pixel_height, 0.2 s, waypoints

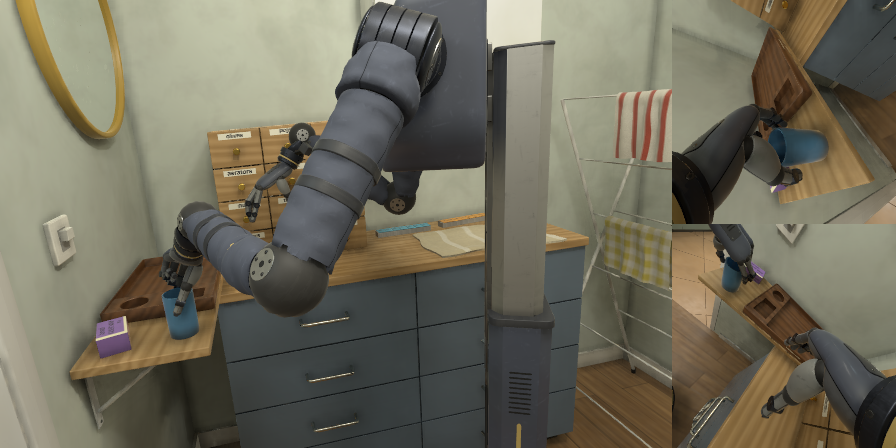R -188 245 1094, 0 100 0, -95 0 -32, 96, tips 15 -12 123, 21 106 124, 4 106 125, -13 107 122, -28 104 102. L -356 345 799, -42 90 -13, 29 0 -96, 72, tips 15 -3 124, 24 -90 125, 6 -90 125, -10 -40 66, -22 -39 60. Base. Camera 419, -2 25 97, 100 9 0

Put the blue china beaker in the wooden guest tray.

R273213174t500500500m500500500r500500500l500500500 L178300074500500500494t500494500i500504500m500504500r500500500l500500500 B500500500
